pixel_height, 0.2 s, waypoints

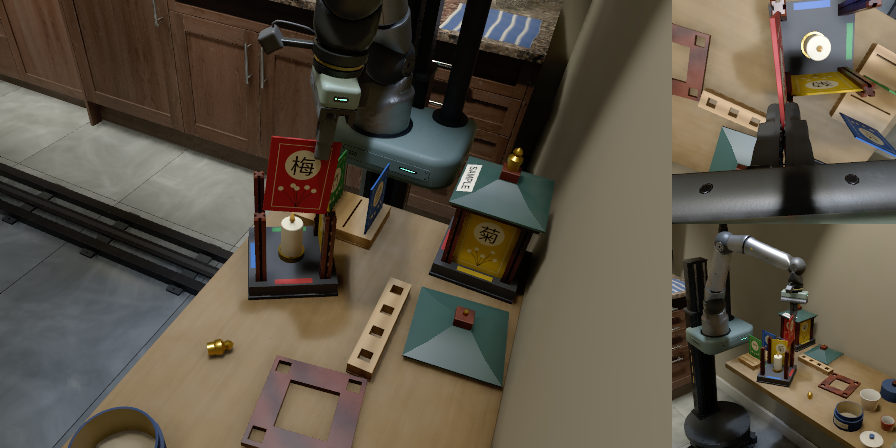R 11 395 618, -10 99 -1, -13 0 99, 2. Camera 686, 5 65 76, 100 -8 0

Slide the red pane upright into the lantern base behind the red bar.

R323151287500500500498
